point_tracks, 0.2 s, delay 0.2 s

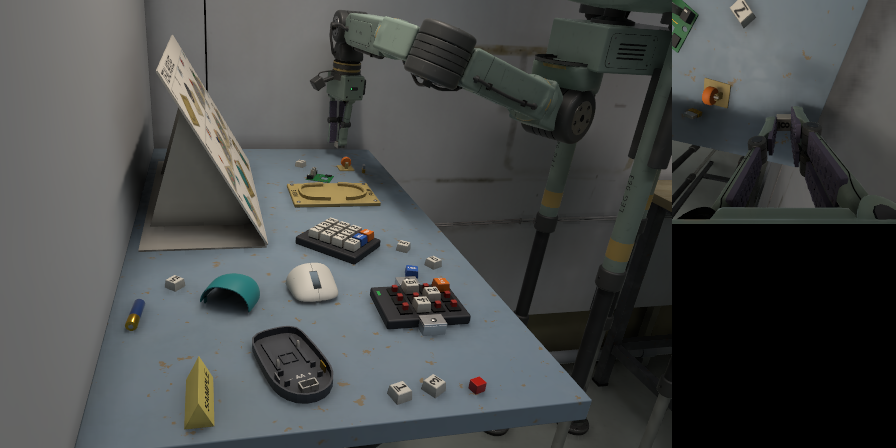R 9 -208 1312, -9 91 41, -47 -41 78, 16. Base. Camera 396, 7 -91 -41
0: (344.1, 84.1, 1.263)
1: (342.7, 137.5, 1.298)
2: (335.4, 133.1, 1.326)
base: (0.000, 0.000, 0.000)

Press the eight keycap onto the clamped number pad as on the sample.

0: (364.6, 83.3, 1.189)
1: (349.0, 136.8, 1.232)
2: (342.0, 131.2, 1.250)
